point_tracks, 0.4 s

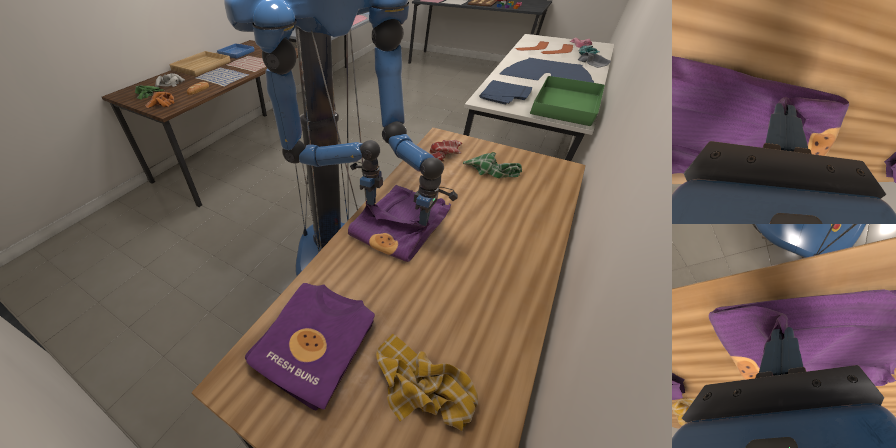R 145 -95 1407, 8 80 60, 56 -53 64, 5. L 335 -11 1309, 2 80 59, -56 50 -66, 3. Base. Camera 1798, -4 -73 -68
0: (369.7, 174.0, 1.336)
1: (368.9, 201.3, 1.399)
2: (371.9, 198.4, 1.415)
10: (427.0, 193.2, 1.237)
11: (421.6, 221.6, 1.301)
12: (423.9, 218.6, 1.316)
base: (0.000, 0.000, 0.000)

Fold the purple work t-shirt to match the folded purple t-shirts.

0: (369.7, 174.0, 1.336)
1: (368.7, 201.4, 1.399)
2: (371.9, 198.2, 1.416)
10: (427.0, 193.2, 1.237)
11: (421.7, 221.4, 1.302)
12: (423.7, 218.8, 1.315)
base: (-0.041, 0.083, -0.004)
